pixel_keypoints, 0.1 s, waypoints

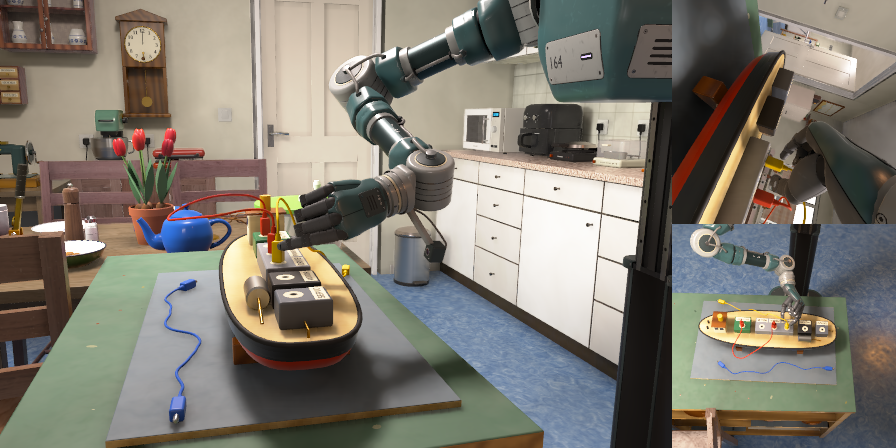R -59 25 763, -91 33 25, -23 10 -97, 14, tips 15 26 124, 15 67 125, 7 43 74, -10 41 66, -22 39 59. Camera 1136, 0 -98 -19

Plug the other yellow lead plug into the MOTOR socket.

R554464540488510561479512572t500500500i499500500m500500501r500500500l500500500
